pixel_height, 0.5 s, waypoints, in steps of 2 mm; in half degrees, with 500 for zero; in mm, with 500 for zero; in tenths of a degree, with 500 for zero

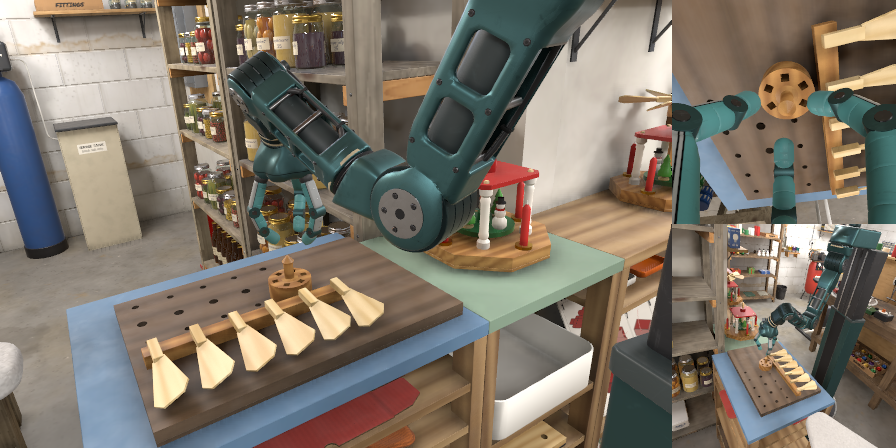R -85 283 703, 0 100 0, -20 0 -98, 44, tips 0 -30 153, 26 15 152, -26 15 153. Base. Camera 1213, -2 36 93, 100 6 0

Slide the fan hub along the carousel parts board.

R285242457500498500501i500500500m500500500 B500500500
